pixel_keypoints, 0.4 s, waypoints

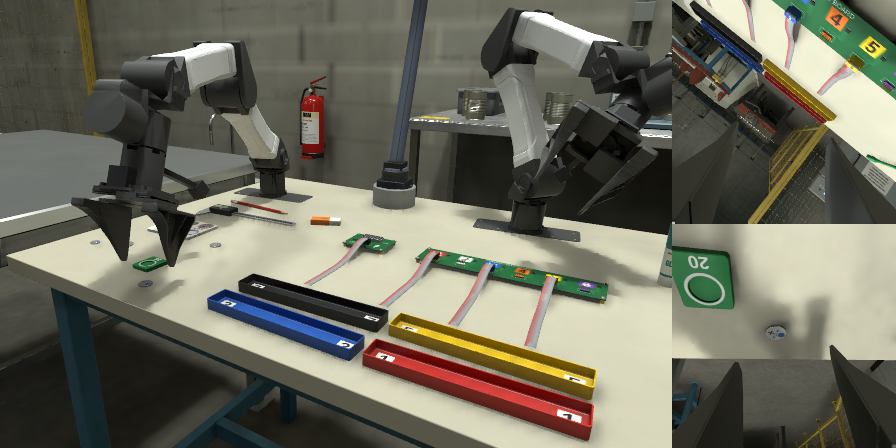R -272 46 692, -11 99 -8, 97 9 -21, 75. L 331 -47 705, -69 62 -38, 72 62 -30, 75. Camera 304, 1 -95 -31

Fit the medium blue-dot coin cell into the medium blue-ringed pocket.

R327445519289559526346569528
